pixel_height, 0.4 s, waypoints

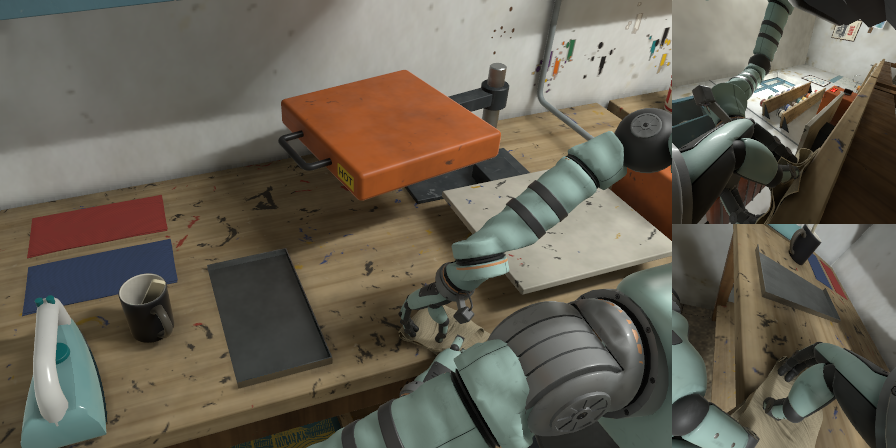R 149 812 739, 15 98 -9, -86 17 48, 34, tips 14 18 104, 18 64 105, 4 65 104. L 197 814 697, 36 49 79, -42 85 -33, 1, tips 11 -30 105, 18 -42 105, 3 -45 106. Camera 832, -1 61 79, 100 1 0

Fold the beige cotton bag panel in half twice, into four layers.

R427335016506500511498t500500500i500498501m500498501 L458353017503500505499t502491498i500505498m500503499
